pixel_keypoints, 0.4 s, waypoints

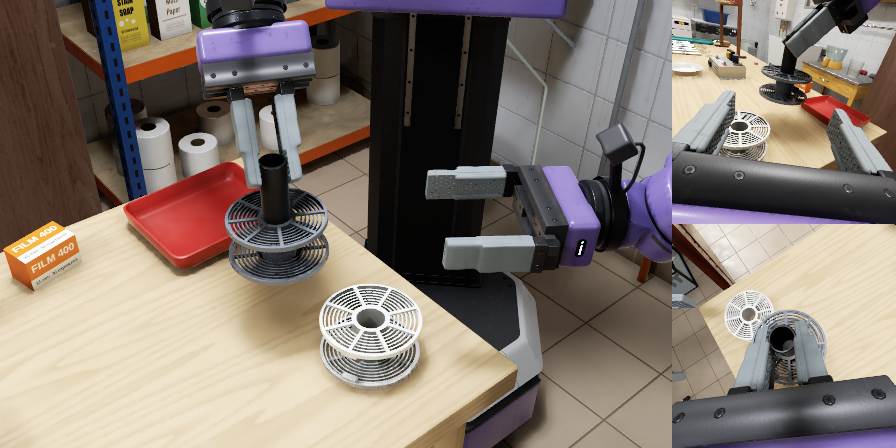R -55 -46 683, 16 99 -3, -97 15 -19, 24. L 102 -6 714, -100 2 -6, -6 -60 80, 94. Camera 539, -1 -80 -61

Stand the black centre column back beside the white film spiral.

R408303548436494545414499552 L750486500611436500633548500
